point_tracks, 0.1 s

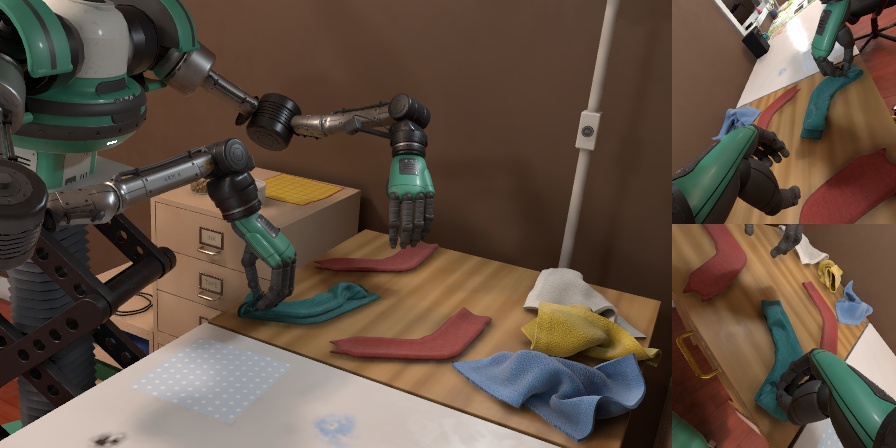R -118 109 1078, -28 90 34, 95 31 -3, 0, tips 16 46 120, 20 58 124, 4 59 124, -13 58 122, -28 60 109. L 104 19 1212, -6 94 33, 1 -33 94, 42, tips 15 -18 124, 21 -75 125, 4 -75 126, -13 -76 122, -27 -78 109. Base. Camera 670, 7 -94 -33
0: (277.9, 224.0, 1.037)
1: (252.2, 291.7, 1.078)
2: (264.5, 295.7, 1.077)
3: (0.016, 0.046, 0.120)
4: (0.020, 0.058, 0.124)
5: (0.004, 0.059, 0.124)
6: (-0.013, 0.058, 0.122)
7: (-0.028, 0.060, 0.109)
10: (401.1, 166.8, 1.173)
11: (393.7, 227.7, 1.242)
12: (396.3, 240.0, 1.183)
13: (0.015, -0.018, 0.124)
14: (0.021, -0.075, 0.125)
15: (0.004, -0.075, 0.126)
16: (-0.013, -0.076, 0.122)
17: (-0.027, -0.078, 0.109)
base: (0.000, 0.000, 0.000)

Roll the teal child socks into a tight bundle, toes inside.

0: (285.4, 225.5, 1.036)
1: (247.1, 287.6, 1.077)
2: (268.8, 297.0, 1.077)
3: (0.015, 0.031, 0.124)
4: (0.021, 0.063, 0.126)
5: (0.004, 0.063, 0.126)
6: (-0.013, 0.064, 0.122)
7: (-0.028, 0.066, 0.109)
10: (401.1, 166.6, 1.173)
11: (393.7, 227.6, 1.241)
12: (396.3, 239.8, 1.183)
14: (0.021, -0.076, 0.125)
